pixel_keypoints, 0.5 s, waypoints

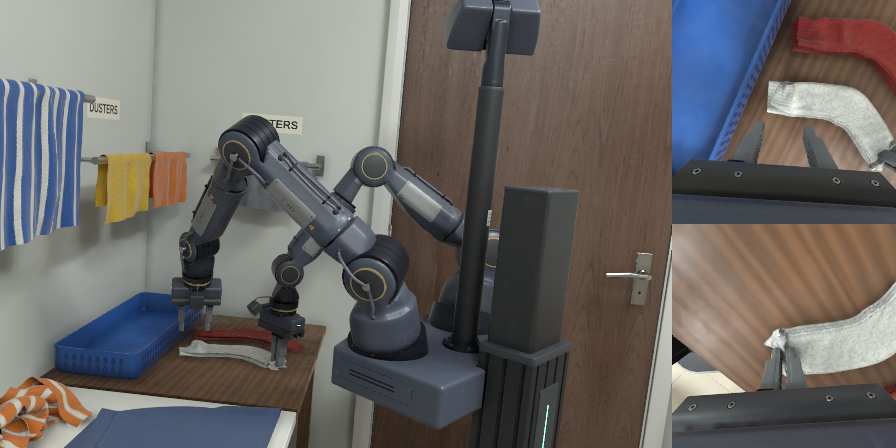R -140 327 1504, -12 98 17, -75 -20 63, 5. L -335 239 1487, -15 87 46, 97 4 24, 48. Base. Camera 552, 8 -99 -13

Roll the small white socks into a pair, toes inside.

R439614511442689504436687501 L361586500373649500344649500 B500500500
